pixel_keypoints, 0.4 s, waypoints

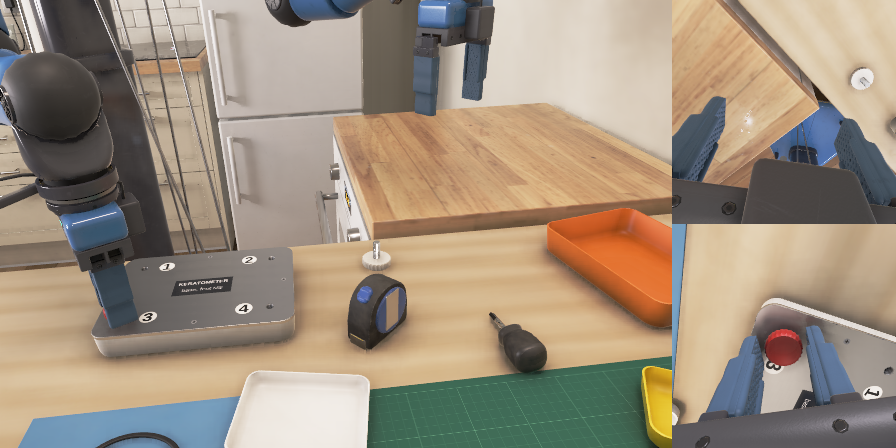R -239 86 534, 4 88 46, -57 -36 74, 37. L 155 -172 665, 4 88 47, -74 34 -58, 94. Base. Camera 371, -4 -88 -47

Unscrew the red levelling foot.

R250467500263640495297594507 L619166500 B500500500
